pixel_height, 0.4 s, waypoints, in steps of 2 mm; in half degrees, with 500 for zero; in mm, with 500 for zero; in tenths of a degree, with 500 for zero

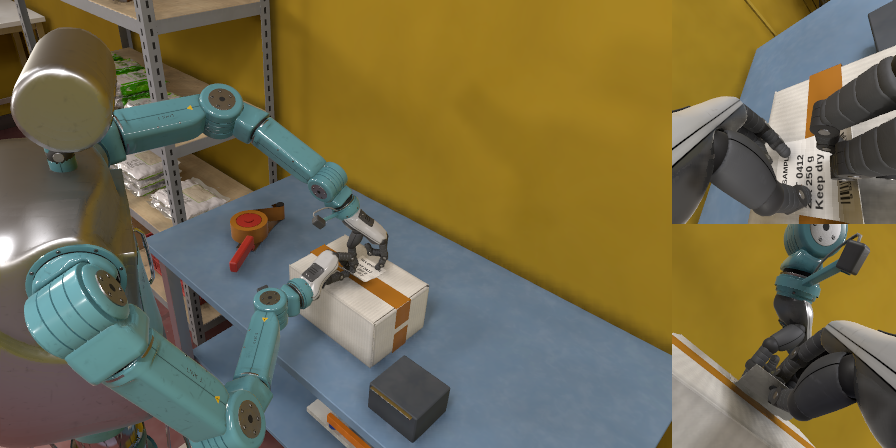R 39 783 968, 60 58 55, 43 -82 39, 0, tips 14 43 123, 21 53 125, 4 56 124. L 90 796 1014, -2 100 0, -98 -2 19, 23, tips 14 -19 124, 15 -72 125, 6 -44 74. Base. Camera 1707, 1 56 83, 100 -2 0

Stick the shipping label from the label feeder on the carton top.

R345270463500500500501t499499500i500501500m500502500 L365266450500500501498t502497500i500498501m500500500 B500500500
